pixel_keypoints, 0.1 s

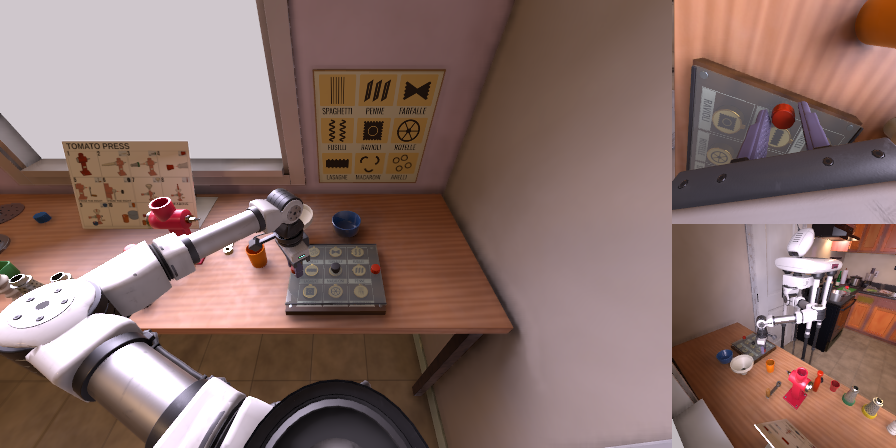R -116 125 686, -1 73 68, -57 -56 60, 35. Base. Head 0 43. Camera 611, 0 -73 -68

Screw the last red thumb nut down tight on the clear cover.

R454520500461570510456558490 B500500500 E499499
